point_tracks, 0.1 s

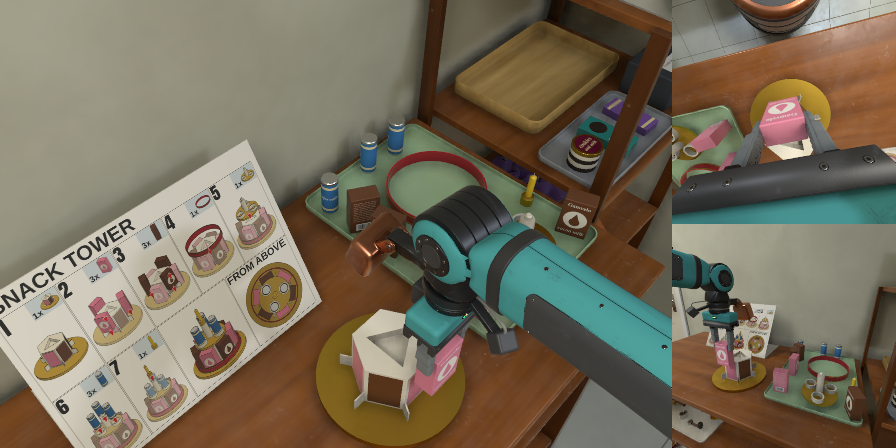R 134 161 857, 1 67 75, -70 54 -47, 53. Camera 918, -1 -66 -75
0: (450.7, 293.5, 0.767)
1: (457.4, 331.2, 0.874)
2: (421.7, 366.8, 0.840)

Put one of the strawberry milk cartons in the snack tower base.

0: (445.0, 314.1, 0.800)
1: (450.7, 349.4, 0.905)
2: (418.9, 381.5, 0.874)
